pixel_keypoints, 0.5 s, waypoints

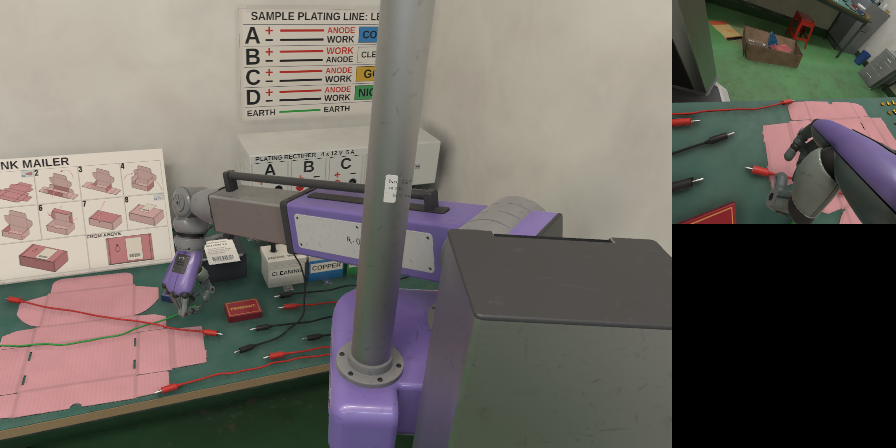R -290 179 1224, 19 74 64, -42 65 -63, 5, tips 18 30 104, 18 65 105, 7 36 87, -9 32 78, -18 32 70. Base. Camera 819, 5 -88 -47

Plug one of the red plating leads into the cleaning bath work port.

R352575530367637514364646514t500500500i500500500m499500500r500500499l501501501 B500500500
